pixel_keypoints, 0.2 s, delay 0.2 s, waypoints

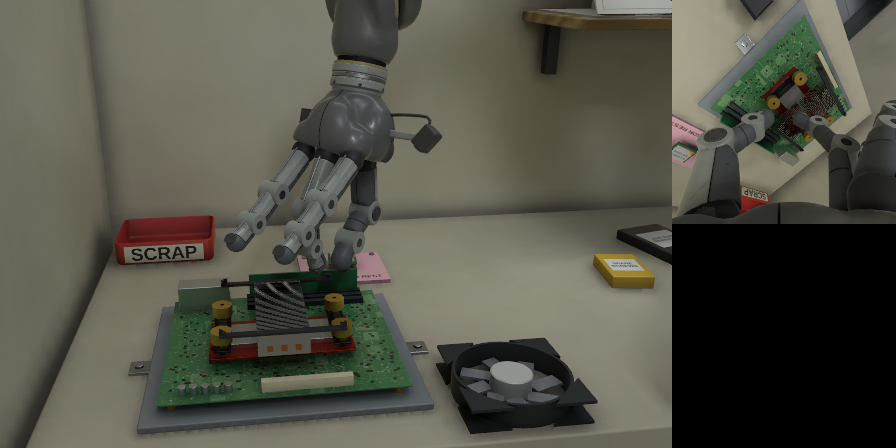R -6 31 763, -16 98 10, -54 -1 -84, 25, tips 0 -26 175, 30 124 158, 0 22 177, -30 122 159. Base. Camera 398, 0 -94 -34

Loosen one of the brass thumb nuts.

R510390503505550506481553500t500499500i500500499m500502500r500502498 B500500500
